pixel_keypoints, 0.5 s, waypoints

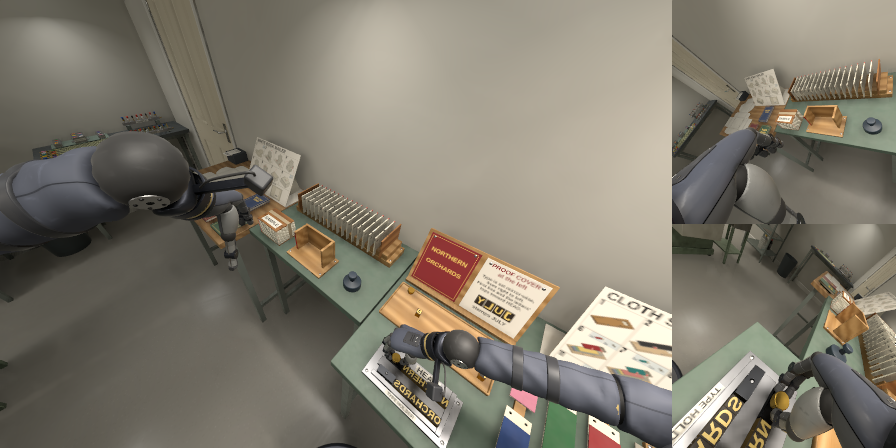R 175 383 642, 0 76 65, -81 -38 45, 18, tips 14 31 124, 24 64 125, 6 64 125, -10 43 56, -22 42 51. L -182 29 427, 0 76 64, 10 64 -76, 96, tips 15 12 123, 21 -106 124, 4 -106 125, -13 -107 122, -28 -104 102. Base. Camera 1617, 0 -76 -65

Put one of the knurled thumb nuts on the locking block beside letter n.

R567669502560703501559690502t503513496i499496499m500494498r500500500l501500500 L383439501
